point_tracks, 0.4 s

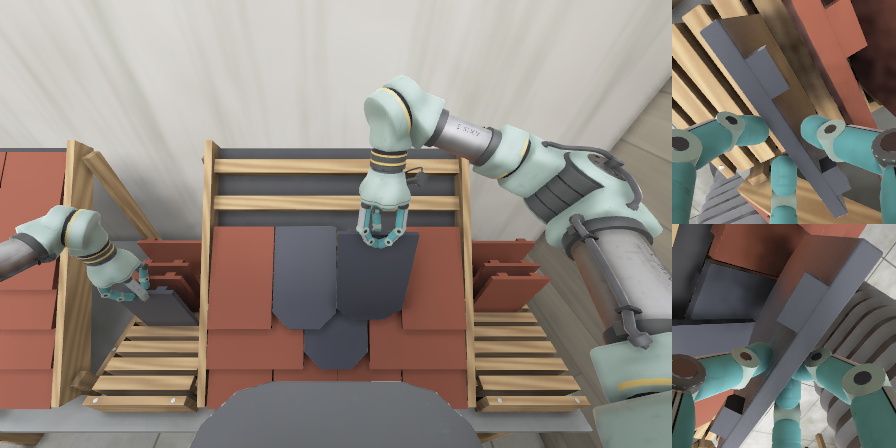R 85 33 484, -1 86 51, 0 51 -86, 5, tips 0 -16 146, 5 5 145, -5 6 144. L -520 182 632, 0 74 68, 1 -68 74, 24, tips 0 21 146, 17 -10 145, -17 -10 146. Base. Head 0 42. Camera 1541, 0 -74 -67
0: (384.1, 183.2, 0.422)
1: (376.1, 235.6, 0.495)
2: (377.9, 242.6, 0.473)
3: (0.000, -0.016, 0.146)
4: (0.005, 0.005, 0.145)
5: (-0.005, 0.006, 0.144)
10: (109.5, 263.5, 0.550)
11: (143.6, 284.5, 0.648)
12: (133.3, 299.3, 0.615)
13: (0.000, 0.021, 0.146)
14: (0.017, -0.010, 0.145)
15: (-0.017, -0.010, 0.146)
base: (0.000, 0.000, 0.000)
head: (0.002, 0.734)

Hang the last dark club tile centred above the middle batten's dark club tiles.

0: (378.0, 179.6, 0.476)
1: (370.7, 222.0, 0.565)
2: (373.1, 233.8, 0.528)
3: (0.000, 0.011, 0.129)
4: (-0.024, -0.014, 0.117)
5: (0.020, -0.012, 0.120)
10: (114.1, 268.4, 0.562)
11: (147.6, 287.3, 0.661)
12: (136.3, 304.0, 0.625)
13: (0.000, 0.023, 0.147)
14: (0.020, -0.011, 0.146)
15: (-0.020, -0.012, 0.147)
head: (0.003, 0.734)
